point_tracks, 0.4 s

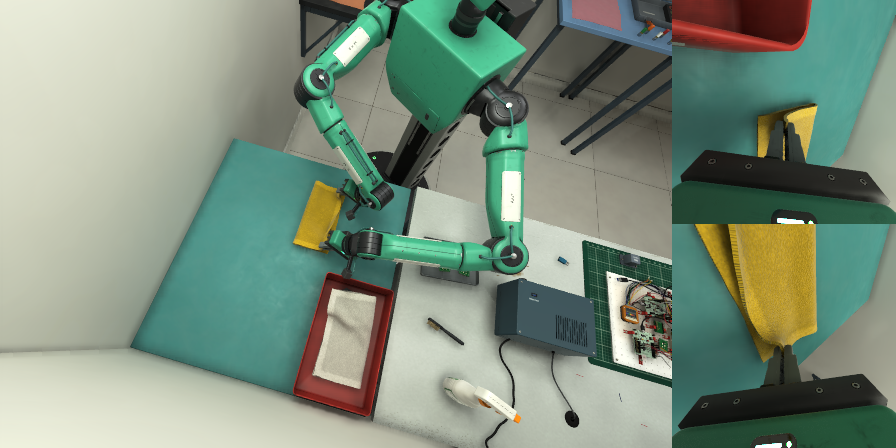R 18 -119 1107, -56 -15 81, -68 -47 -56, 3. L -42 75 1024, -67 7 74, -65 -54 -54, 4. Base. Camera 1020, 10 -36 -93
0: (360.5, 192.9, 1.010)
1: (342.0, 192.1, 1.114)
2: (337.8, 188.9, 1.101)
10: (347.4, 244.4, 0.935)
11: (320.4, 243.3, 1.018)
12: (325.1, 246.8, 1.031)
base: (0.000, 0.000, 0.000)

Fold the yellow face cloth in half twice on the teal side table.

0: (360.9, 191.9, 1.002)
1: (344.5, 193.0, 1.113)
2: (335.6, 186.0, 1.086)
10: (347.6, 243.7, 0.928)
11: (317.7, 240.8, 1.003)
12: (327.6, 248.1, 1.030)
